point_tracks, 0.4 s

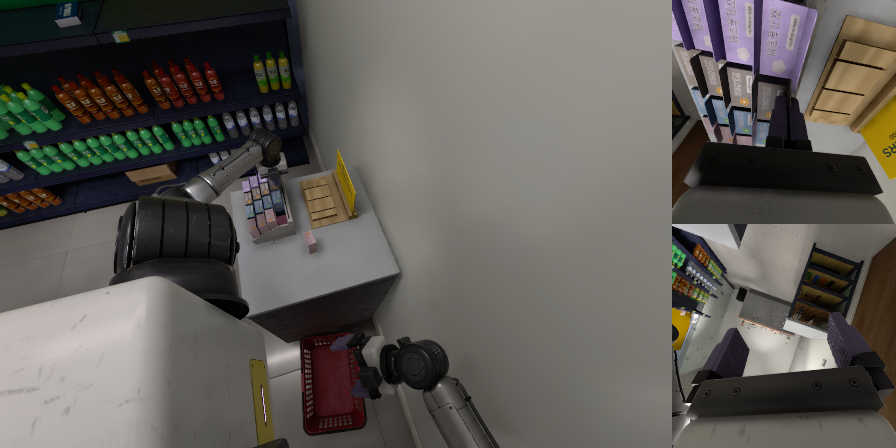R 29 310 576, -74 34 58, 41 91 -1, 94. L -213 -158 945, 0 49 87, 96 -25 14, 1. Base. Head 74 60. Camera 895, 0 -50 -87
0: (396.0, 362.8, 0.506)
1: (337.3, 340.8, 0.577)
2: (358.9, 388.7, 0.575)
10: (268.2, 155.1, 0.841)
11: (278.6, 178.4, 0.947)
12: (272.8, 179.7, 0.944)
base: (0.000, 0.000, 0.000)
head: (1.299, 1.052)

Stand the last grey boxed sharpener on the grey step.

0: (396.0, 362.9, 0.506)
1: (337.3, 340.8, 0.577)
2: (358.9, 388.7, 0.575)
10: (268.3, 155.3, 0.841)
11: (281.5, 177.9, 0.949)
12: (269.9, 180.5, 0.943)
